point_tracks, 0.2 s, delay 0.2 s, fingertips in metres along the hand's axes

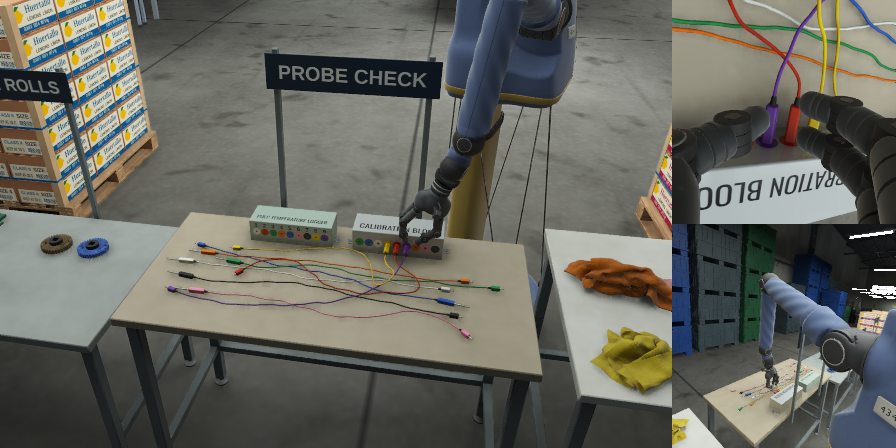R 238 41 1805, -37 77 52, -93 -35 -15, 21, tips 0 -23 176, 15 21 178, -15 21 178. Base. Camera 1123, 0 -84 -54
0: (429.5, 206.0, 1.742)
1: (417.8, 238.7, 1.808)
2: (405.7, 234.1, 1.802)
3 thumb: (0.000, -0.023, 0.176)
4 index: (0.015, 0.021, 0.178)
5 middle: (-0.015, 0.021, 0.178)
base: (0.000, 0.000, 0.000)

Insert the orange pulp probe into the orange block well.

0: (415.3, 191.0, 1.703)
1: (413.9, 225.9, 1.769)
2: (400.7, 225.0, 1.763)
5 middle: (-0.015, 0.022, 0.178)
